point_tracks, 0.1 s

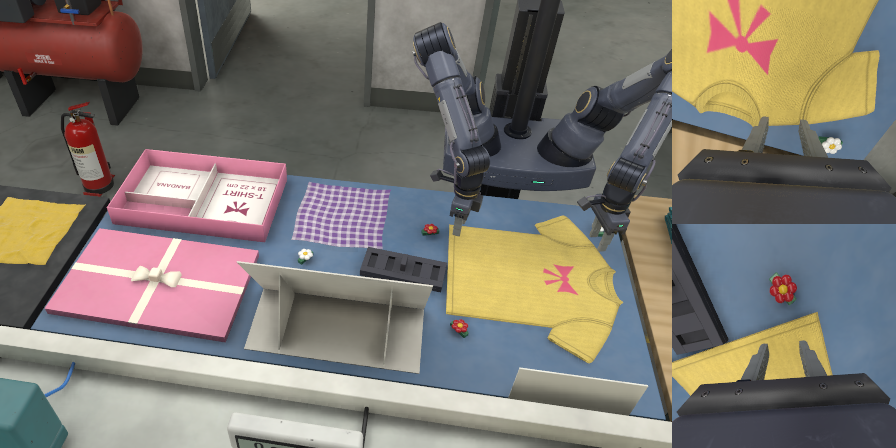R 342 4 1666, 0 72 69, 40 -63 66, 43. L 707 43 1620, 0 72 69, -9 -69 72, 43. Base. Camera 1213, 0 -73 -69
0: (465.0, 191.5, 1.583)
1: (455.4, 231.8, 1.645)
2: (461.5, 217.3, 1.687)
10: (611.8, 205.9, 1.537)
11: (592.8, 230.8, 1.643)
12: (602.2, 247.4, 1.597)
base: (0.000, 0.000, 0.000)

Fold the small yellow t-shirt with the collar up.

0: (463.1, 194.7, 1.587)
1: (455.4, 235.0, 1.648)
2: (458.0, 220.3, 1.691)
10: (611.6, 210.3, 1.541)
11: (594.6, 235.3, 1.646)
12: (600.2, 251.3, 1.602)
